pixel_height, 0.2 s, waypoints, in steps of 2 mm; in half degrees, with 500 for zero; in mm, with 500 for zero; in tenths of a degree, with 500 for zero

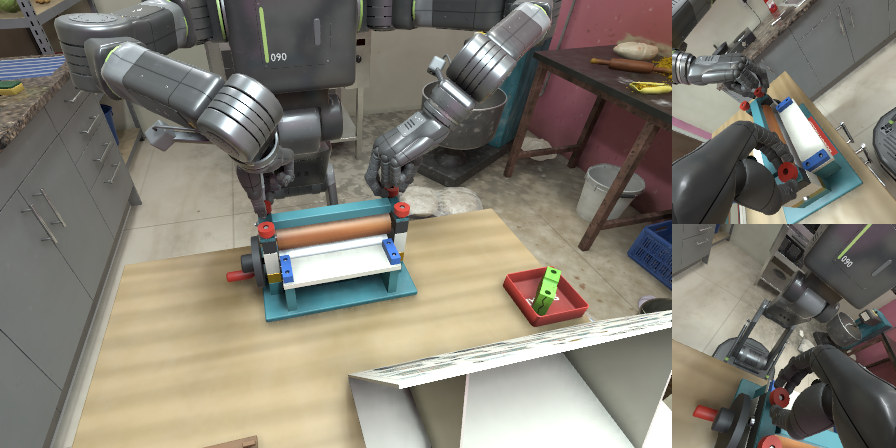R -124 369 489, 0 100 0, -4 0 100, 18, tips 15 31 124, 24 64 125, 6 65 125, -10 40 65, -21 39 59. L 94 370 537, 0 100 0, 98 0 19, 18, tips 16 -32 124, 24 -66 125, 6 -65 125, -10 -41 63, -21 -39 57. Base. Camera 1429, -1 64 76, 100 1 0

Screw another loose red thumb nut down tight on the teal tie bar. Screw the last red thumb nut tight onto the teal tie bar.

R262204530500545500484t501513497i499494498m500494498r500500497l501500497 L392186530499545500484t501483494i499509497m500508497r500500497l501500498 B500500500
